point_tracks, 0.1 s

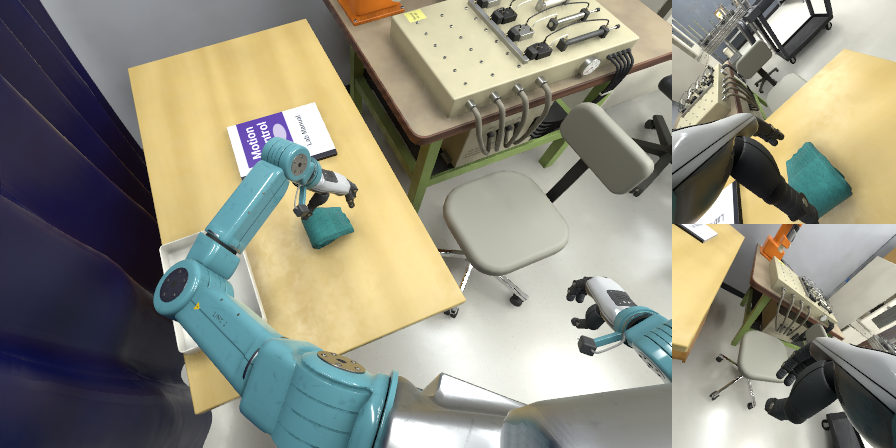R 464 164 717, 3 45 89, 19 -88 44, 31, tips 15 24 124, 21 70 125, 4 70 125. L -17 -35 865, -14 52 85, -90 29 -32, 96, tips 15 11 123, 21 -105 125, 4 -106 126. Base. Camera 1616, -3 -45 -89
0: (615.0, 289.8, 0.610)
1: (576.6, 321.2, 0.706)
2: (574.2, 295.2, 0.728)
3: (0.015, 0.024, 0.124)
4: (0.021, 0.070, 0.125)
5: (0.004, 0.070, 0.125)
10: (334.8, 175.7, 0.764)
11: (304.8, 214.9, 0.847)
12: (350.0, 201.1, 0.884)
13: (0.015, 0.011, 0.123)
14: (0.021, -0.105, 0.125)
15: (0.004, -0.106, 0.126)
base: (0.000, 0.000, 0.000)

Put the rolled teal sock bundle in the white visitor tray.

0: (614.9, 289.8, 0.610)
1: (576.6, 321.1, 0.706)
2: (574.2, 295.2, 0.728)
3: (0.015, 0.024, 0.125)
4: (0.021, 0.069, 0.126)
10: (324.6, 179.0, 0.757)
11: (298.9, 217.8, 0.846)
12: (344.8, 201.9, 0.876)
13: (0.015, 0.013, 0.123)
14: (0.021, -0.105, 0.124)
15: (0.004, -0.107, 0.126)
